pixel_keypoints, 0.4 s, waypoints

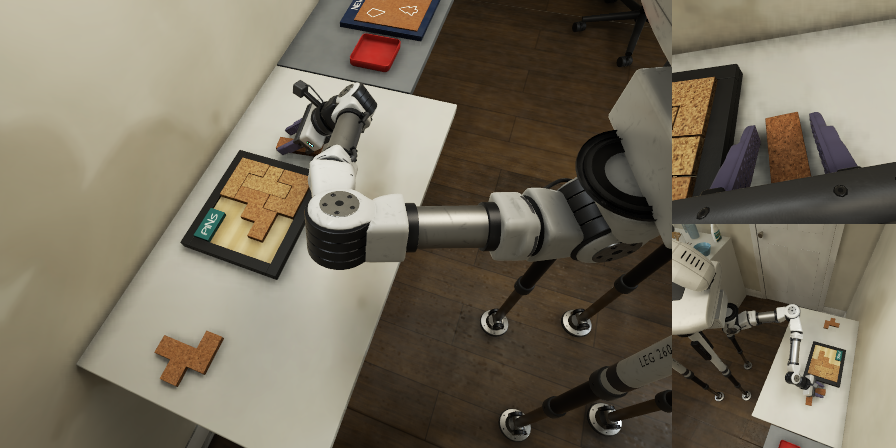R -114 -196 1016, -69 18 70, 25 -85 47, 50. Base. Camera 1589, -9 -50 -86

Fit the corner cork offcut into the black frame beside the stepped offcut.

R485347501447386506454362496 B499500500
